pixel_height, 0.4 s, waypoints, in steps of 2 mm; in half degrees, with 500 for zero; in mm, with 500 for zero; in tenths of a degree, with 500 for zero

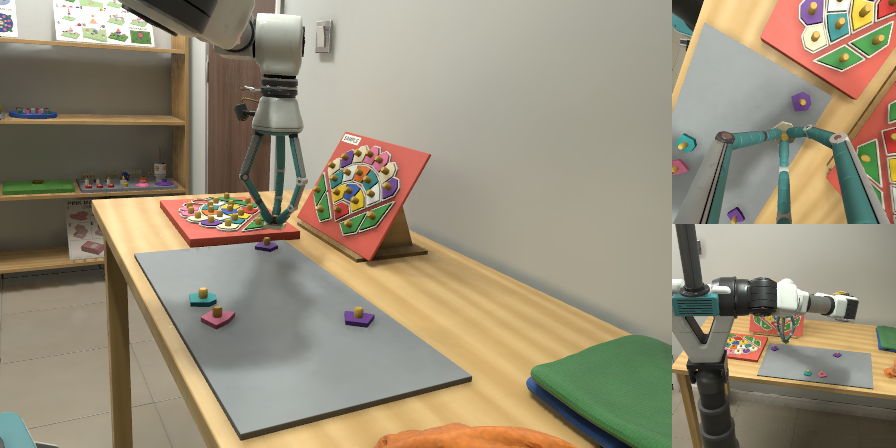R -89 260 971, 0 100 0, 89 0 45, 8, tips 0 -10 199, 9 5 199, -9 5 199. Base. Camera 1125, 2 26 96, 100 -6 0

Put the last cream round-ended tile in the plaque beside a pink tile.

R244201433500443500492t500510496i484493494m514492494 B500500500
